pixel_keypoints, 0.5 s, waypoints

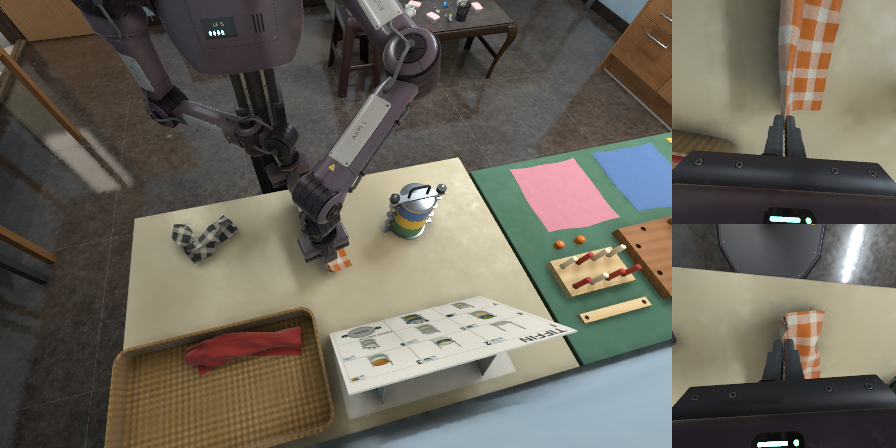R -121 -96 929, 4 49 87, 91 -37 17, 2. L -26 90 822, 3 49 87, 91 -37 17, 2. Base. Camera 844, 1 -51 -86

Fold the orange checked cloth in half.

R439428524445466523450464521 L471537527479564523474567525 B500500500
